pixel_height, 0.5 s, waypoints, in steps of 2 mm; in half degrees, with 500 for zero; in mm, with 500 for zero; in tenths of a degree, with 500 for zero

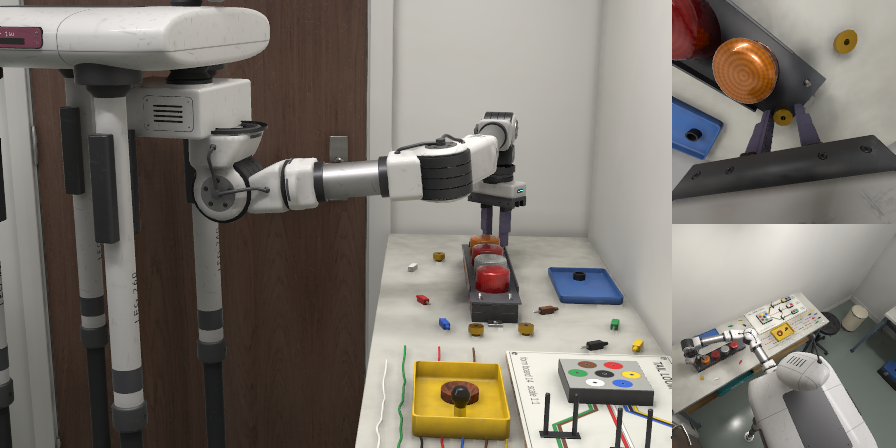R 321 476 1810, 1 100 -1, -68 1 73, 30. Base. Camera 1389, 0 24 97, 100 0 0

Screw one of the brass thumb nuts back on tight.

R495238456500613499470 B499500500
